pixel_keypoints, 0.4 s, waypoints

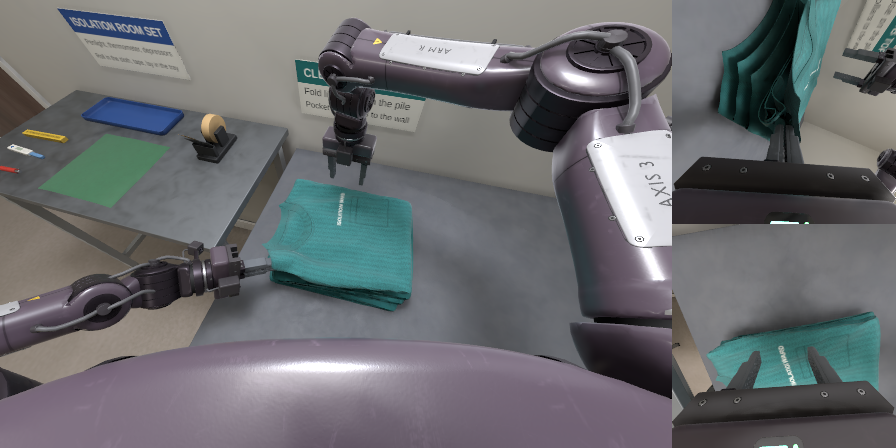R 29 -123 616, 0 54 84, 95 27 -17, 66. L -139 88 532, 86 -9 50, 26 -76 -59, 2. Base. Head 0 57. Camera 599, 0 -54 -84

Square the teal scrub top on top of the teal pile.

R513368500494421500526433500 L381571527439549517438555513 B500500500
